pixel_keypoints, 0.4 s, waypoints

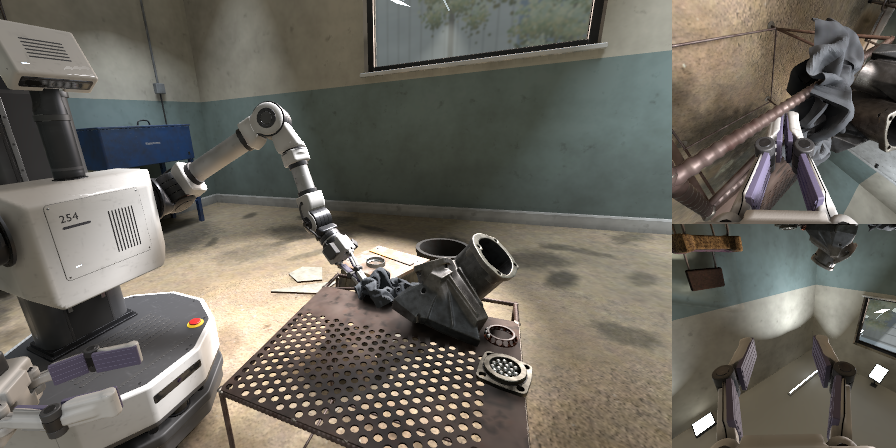R -223 156 331, 96 -14 25, -28 -27 92, 58. L 70 153 860, 57 75 -34, 61 -66 -44, 1. Camera 814, -6 -95 -30

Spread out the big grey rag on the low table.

R143774501 L498524501525574503521579499
